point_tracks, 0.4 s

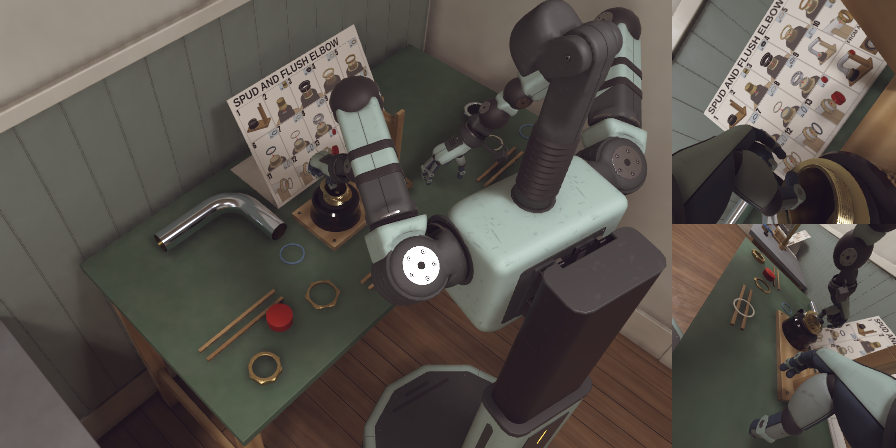R 262 -114 1538, 0 62 78, -98 14 -11, 68, tips 13 -1 104, 20 79 106, 5 79 105, -8 34 55. L -32 -109 1514, -19 49 85, 62 73 -29, 11, tips 14 -23 90, 14 -56 91, 5 -36 62, -8 -34 55. Base. Camera 2013, 0 -62 -79
0: (449.9, 140.1, 1.444)
1: (460.4, 173.6, 1.542)
2: (425.5, 178.4, 1.533)
3: (0.013, -0.001, 0.104)
4: (0.020, 0.079, 0.106)
5: (0.005, 0.079, 0.105)
6: (-0.008, 0.034, 0.055)
10: (330.6, 147.6, 1.412)
11: (325.6, 182.0, 1.510)
12: (317.6, 172.9, 1.519)
13: (0.014, -0.023, 0.090)
14: (0.014, -0.056, 0.091)
15: (0.005, -0.036, 0.062)
16: (-0.008, -0.034, 0.055)
base: (0.000, 0.000, 0.000)

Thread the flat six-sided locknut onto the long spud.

0: (450.0, 140.2, 1.443)
1: (460.5, 173.6, 1.542)
2: (425.6, 178.5, 1.533)
4: (0.020, 0.078, 0.106)
10: (331.1, 144.7, 1.404)
11: (326.0, 179.4, 1.502)
12: (318.0, 170.3, 1.511)
15: (0.005, -0.037, 0.061)
16: (-0.008, -0.034, 0.054)
